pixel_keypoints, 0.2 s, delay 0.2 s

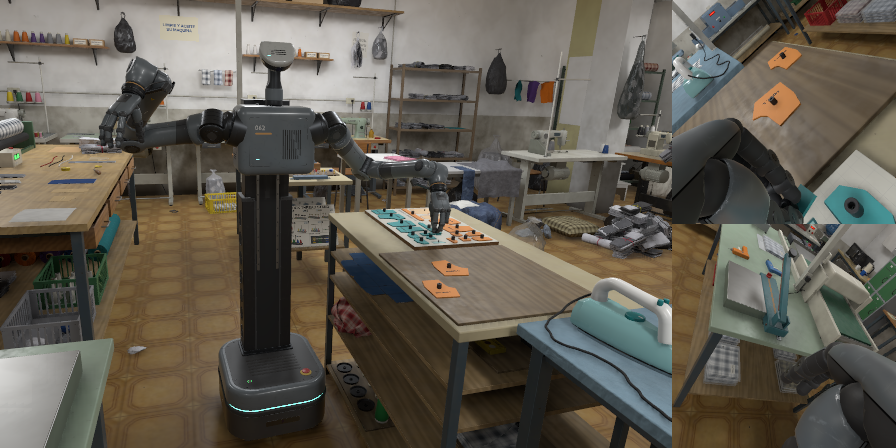R -599 -240 1411, -4 96 28, -26 26 -93, 96, tips 17 -13 122, 29 106 123, 6 107 125, -18 107 121. L 370 16 1828, -5 96 27, -11 -27 96, 3, tips 17 -35 124, 24 -54 125, 6 -55 125, -13 -42 57. Base. Camera 583, 4 -96 -28

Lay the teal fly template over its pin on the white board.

R290311500 L604465510600510508601512514t500493497i500505498m500505498r500500500 B500500500
